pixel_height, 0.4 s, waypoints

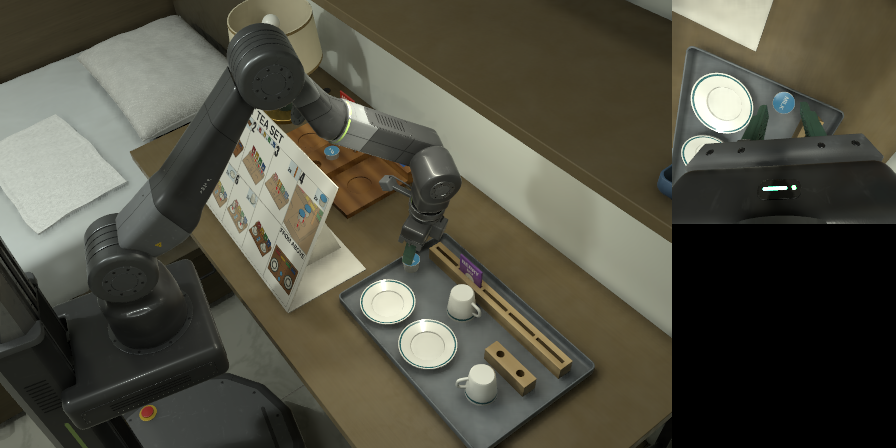R 55 1060 926, -18 98 10, 47 0 88, 46. Base. Camera 1126, -7 72 69, 100 10 0

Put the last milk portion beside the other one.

R411257036 B500500500
